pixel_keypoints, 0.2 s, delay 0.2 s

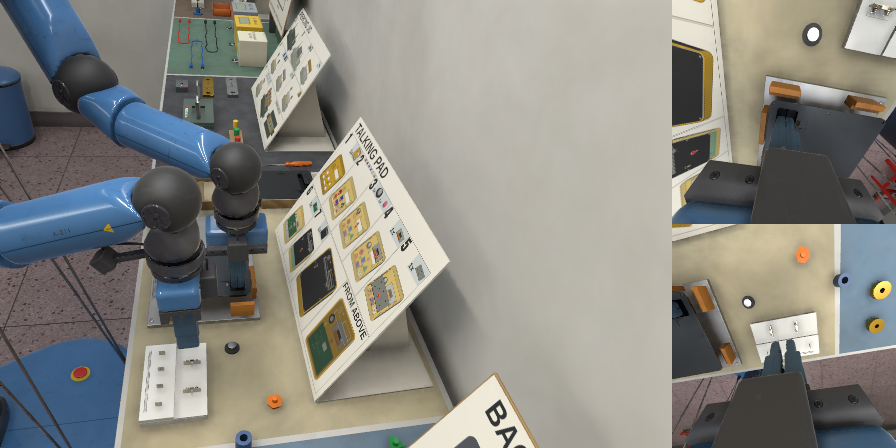R -204 153 713, -7 81 58, 21 58 -78, 8. L -170 92 889, -11 78 62, -97 4 -22, 0. Base. Camera 667, 12 -80 -58

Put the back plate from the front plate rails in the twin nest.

R342564501352650503352676498 L400501505395582504407581504 B500500500
